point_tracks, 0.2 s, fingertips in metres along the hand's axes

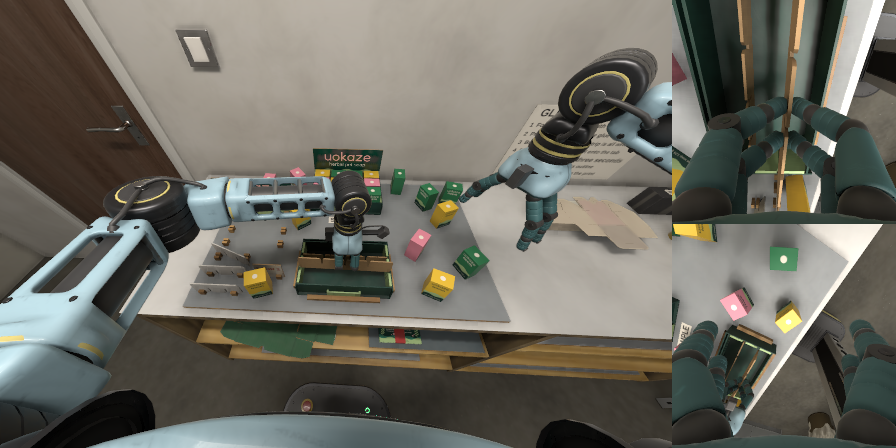R 311 -17 429, 0 64 77, 45 69 -57, 112, tips 19 -66 131, 19 66 131, -19 66 131, -19 -66 131. L 24 94 576, -1 67 74, 1 74 -67, 0, tips 19 11 130, 19 -3 130, -19 -6 130, -19 8 131. Base. Head 3 50. Camera 612, 0 -64 -77
0: (542.1, 160.7, 0.336)
1: (470.2, 193.2, 0.466)
2: (530.2, 239.2, 0.391)
3 thumb: (0.019, -0.066, 0.131)
4 index: (0.019, 0.066, 0.131)
5 middle: (-0.019, 0.066, 0.131)
6 ring: (-0.019, -0.066, 0.131)
10: (346.6, 229.4, 0.486)
11: (344.6, 262.9, 0.569)
12: (344.3, 256.3, 0.582)
13 thumb: (0.019, 0.011, 0.130)
14 index: (0.019, -0.003, 0.130)
15 middle: (-0.019, -0.006, 0.130)
16 ring: (-0.019, 0.008, 0.131)
base: (0.000, 0.000, 0.000)
head: (0.053, 0.874)

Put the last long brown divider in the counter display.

0: (542.0, 160.7, 0.336)
1: (470.1, 193.2, 0.466)
2: (530.2, 239.2, 0.391)
10: (346.5, 231.9, 0.493)
11: (344.6, 264.8, 0.576)
12: (344.2, 258.2, 0.589)
13 thumb: (0.019, 0.004, 0.127)
14 index: (0.019, 0.010, 0.123)
15 middle: (-0.019, 0.007, 0.123)
16 ring: (-0.019, -0.007, 0.123)
